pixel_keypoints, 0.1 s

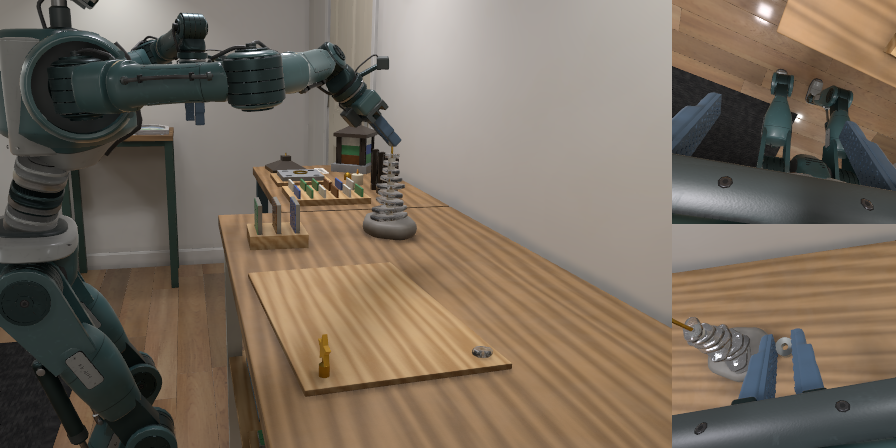R 115 -176 1289, 64 64 42, 35 24 -91, 15. L -339 -255 1503, -2 97 25, 40 24 -89, 110. Base. Camera 387, 2 -97 -25

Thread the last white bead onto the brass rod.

R519298532550358532555359543 L357264500364344500354337500 B500500500
